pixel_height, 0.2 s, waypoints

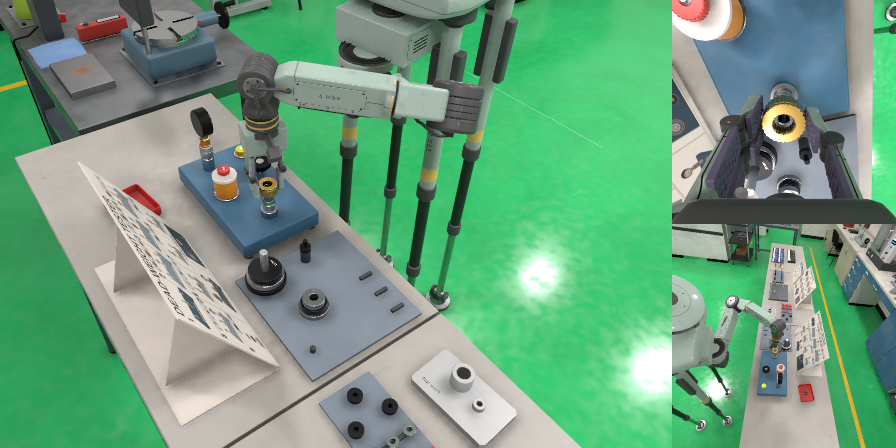R -125 780 921, 0 100 0, 93 0 36, 41. Base. Camera 908, 2 70 72, 100 -2 0

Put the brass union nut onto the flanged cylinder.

R266184125500500500490 B500500500
